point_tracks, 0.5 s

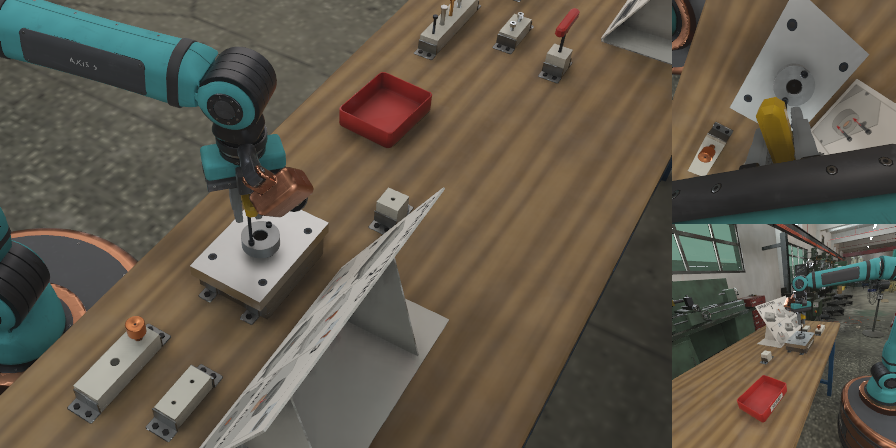R -129 -19 1231, -2 69 73, 96 -19 20, 17. Camera 1041, 2 -68 -73
0: (241.6, 148.6, 1.144)
1: (234.3, 212.3, 1.227)
2: (259.3, 207.6, 1.235)

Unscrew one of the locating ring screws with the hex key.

0: (240.9, 151.6, 1.141)
1: (244.4, 217.4, 1.222)
2: (247.3, 207.2, 1.236)
